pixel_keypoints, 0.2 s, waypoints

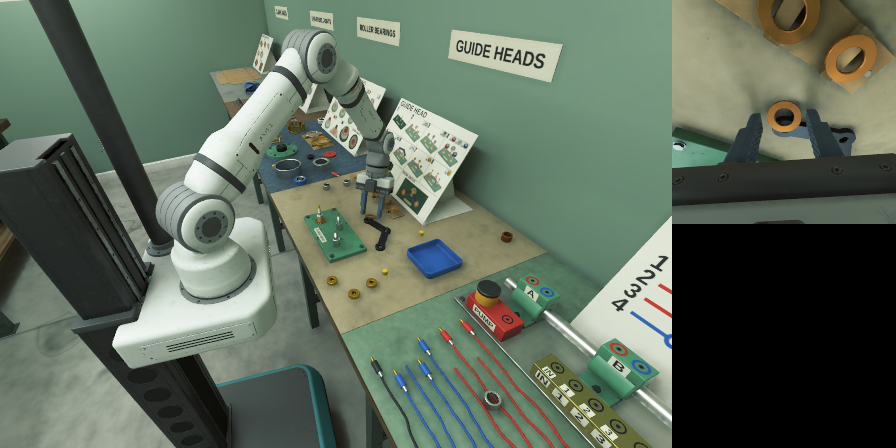R 114 -38 1076, -9 93 35, 88 24 -41, 46. Base. Camera 637, -6 -80 -59

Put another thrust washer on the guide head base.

R539430501528481498540486506
